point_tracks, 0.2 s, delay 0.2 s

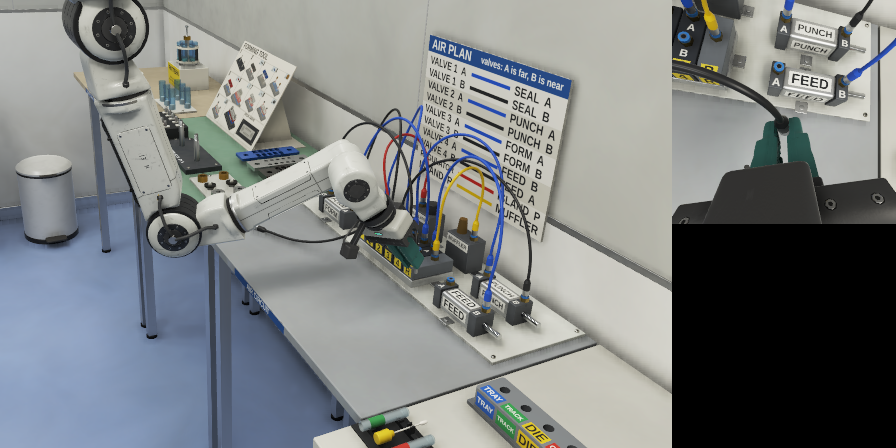R 145 67 1369, 52 64 57, 69 8 -72, 12. Base. Camera 1615, 5 -91 -42
0: (380.7, 217.6, 1.301)
1: (404.7, 257.1, 1.381)
2: (417.7, 259.0, 1.358)
base: (0.000, 0.000, 0.000)

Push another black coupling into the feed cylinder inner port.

0: (401.6, 225.5, 1.337)
1: (431.9, 254.4, 1.419)
2: (438.3, 258.3, 1.404)
